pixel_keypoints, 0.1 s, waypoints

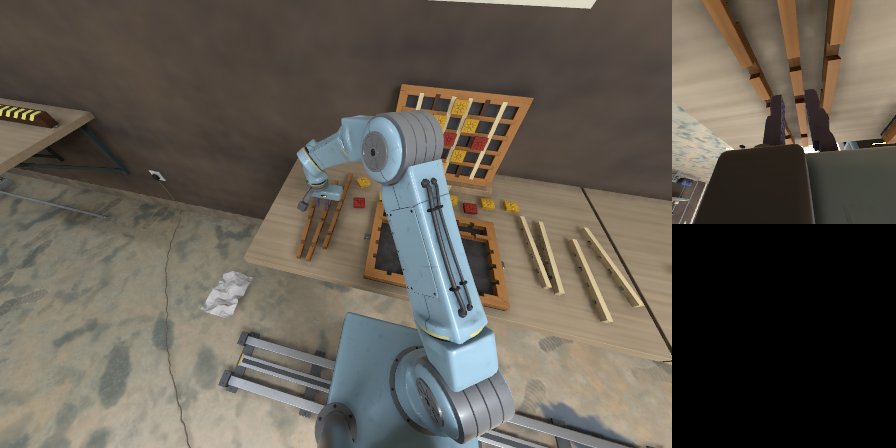R -57 -70 780, 1 58 81, 97 18 -14, 21. Base. Camera 656, 0 -59 -81

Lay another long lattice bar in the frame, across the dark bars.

R475430504474468502482469505 B500500500
